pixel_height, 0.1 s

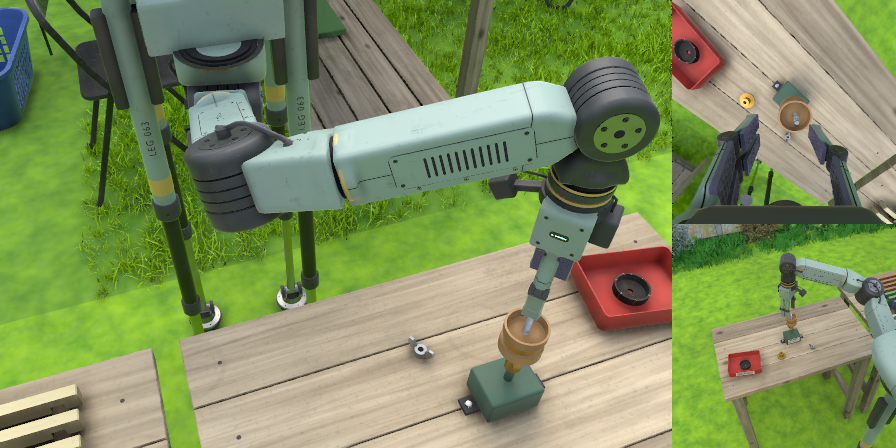R 239 579 456, 0 100 0, -49 0 -87, 60. Base. Camera 808, 0 72 69, 100 0 0

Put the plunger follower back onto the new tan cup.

R552248225500500500483 B500500500
